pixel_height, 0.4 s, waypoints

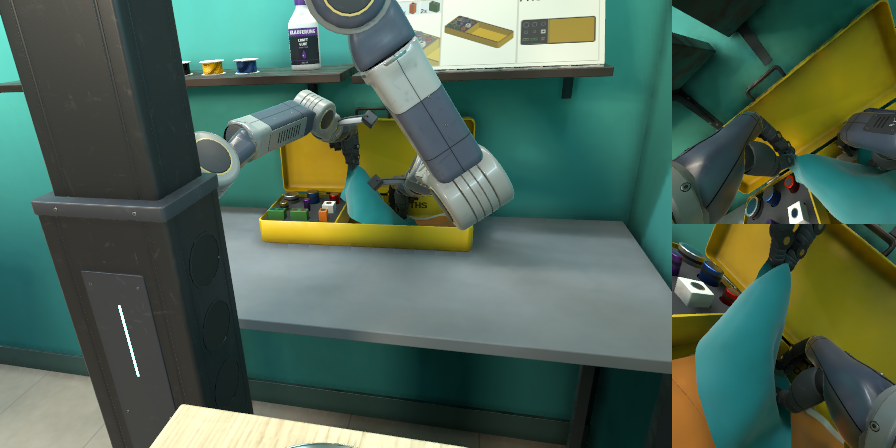R 125 448 1102, -5 94 34, -14 -34 93, 27, tips 15 26 124, 24 68 125, 6 68 125, -10 40 66, -21 39 59. L 19 316 1109, 14 93 34, -27 37 -89, 0, tips 14 -38 126, 23 -50 126, 8 -51 127, -10 -43 56, -22 -42 51. Base. Camera 480, -2 39 92, 100 6 0

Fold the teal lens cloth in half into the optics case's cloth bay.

R398212031500500500502t500498500i500499500m500500500r500500500l499500500 L353157166504500499500t502478492i498510496m498510495r500500500l500500500 B500500500
